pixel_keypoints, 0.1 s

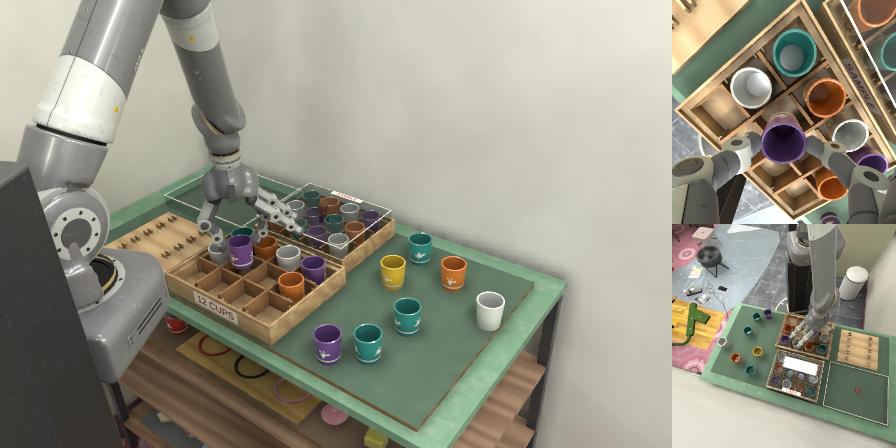R -207 29 1321, 6 85 52, 98 -16 15, 47, tips 0 -37 176, 30 126 156, 0 33 178, -30 126 155. Base. Camera 835, -5 -85 -52

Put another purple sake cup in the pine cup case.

R396452505391529505416522504t500507498m500489497r500500500 B500500500
